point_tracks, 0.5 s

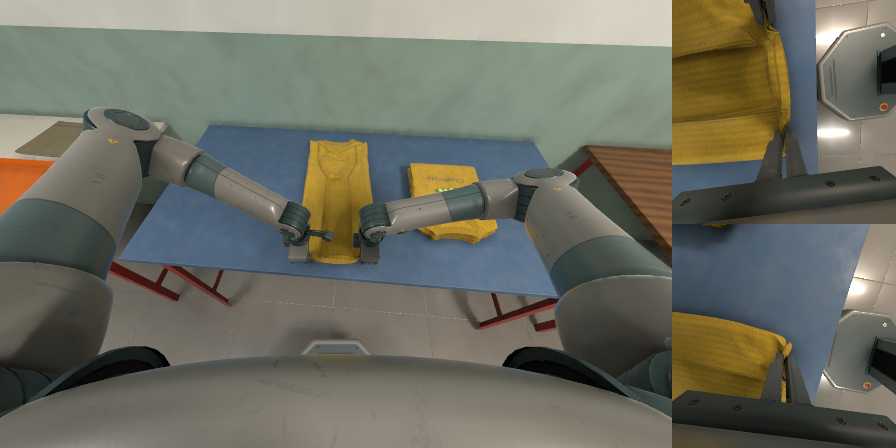R 93 112 764, 0 46 89, -1 89 -46, 7. L -102 111 765, 1 47 88, -1 88 -47, 7. Base. Head 0 56. Camera 713, 0 -56 -83
0: (366.8, 242.3, 0.657)
1: (362.1, 252.2, 0.770)
2: (362.5, 259.7, 0.757)
10: (300.2, 241.6, 0.659)
11: (305.0, 259.2, 0.759)
12: (305.5, 251.7, 0.771)
base: (0.000, 0.000, 0.000)
head: (0.001, 0.978)

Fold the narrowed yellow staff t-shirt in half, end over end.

0: (367.3, 242.4, 0.646)
1: (362.6, 252.6, 0.758)
2: (363.0, 260.3, 0.746)
10: (299.0, 241.7, 0.646)
11: (304.0, 259.6, 0.746)
12: (304.5, 252.0, 0.758)
head: (0.003, 0.978)
